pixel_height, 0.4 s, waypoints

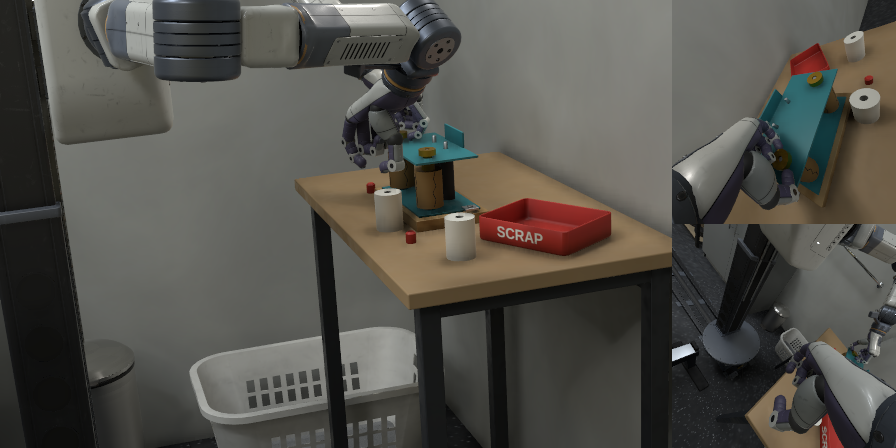R 25 362 1484, 0 100 0, -60 0 80, 21, tips 16 21 107, 17 72 107, 6 44 74, -10 40 66, -21 39 59. L 84 428 1976, -1 100 0, -90 -1 43, 18, tips 17 -24 107, 17 -70 108, 6 -43 74, -10 -40 66, -21 -39 60. Base. Camera 540, -2 28 96, 100 8 0

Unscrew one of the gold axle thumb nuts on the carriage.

R373171178500500500501t500499500i500500500m500500500r500500500l500500499 L400140112500530500501t499500500i500500500m500500500l500500500 B500500500
